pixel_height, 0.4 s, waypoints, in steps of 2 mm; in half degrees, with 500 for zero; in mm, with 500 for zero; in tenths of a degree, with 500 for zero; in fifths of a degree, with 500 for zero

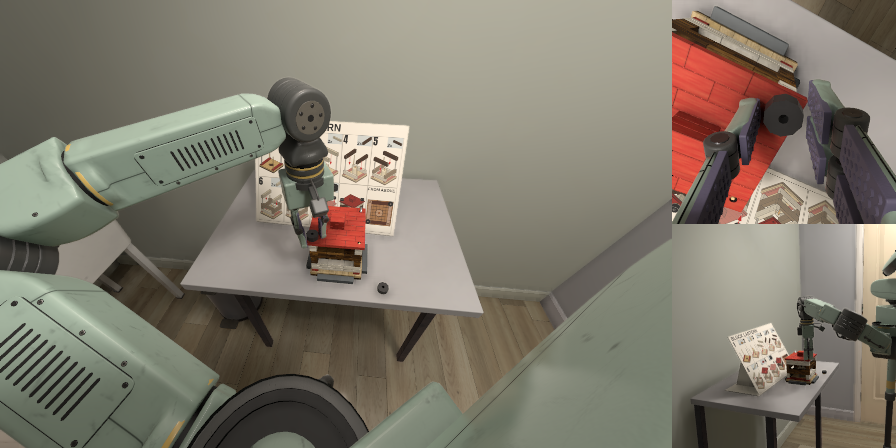R -51 363 337, 0 100 -1, -94 0 -35, 32. Base. Head -30 45. Camera 1331, 0 71 71, 100 0 0

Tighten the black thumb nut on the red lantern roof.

R311231484500395500500 E501500
